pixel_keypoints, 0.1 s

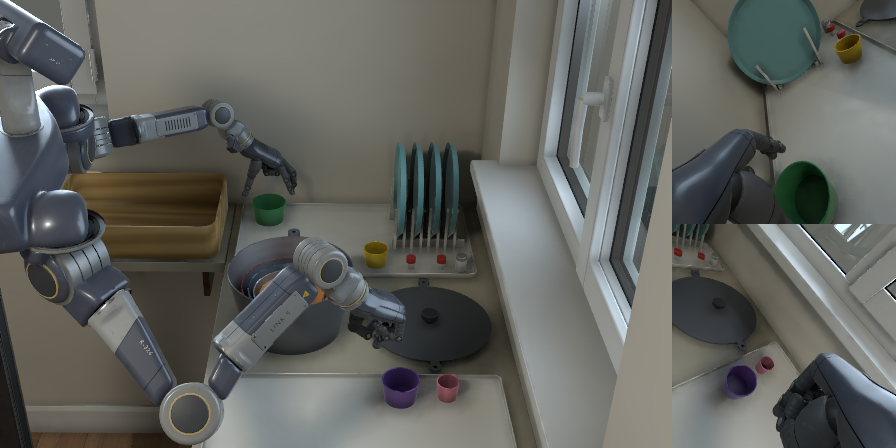R 70 207 1630, -1 86 51, 91 -21 37, 0, tips 21 44 80, 17 48 125, 6 44 74, -10 40 66, -22 39 60. L -166 -83 2315, -1 86 51, -99 8 -15, 96, tips 15 10 124, 24 -104 125, 6 -104 125, -10 -40 66, -22 -39 59. Base. Camera 1206, 1 -86 -51

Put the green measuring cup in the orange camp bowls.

R541591500t500500500i500500500m500500500r500500500l500500500 L431387502t500500500i500500500m500500500r500500500l500500499 B500500500
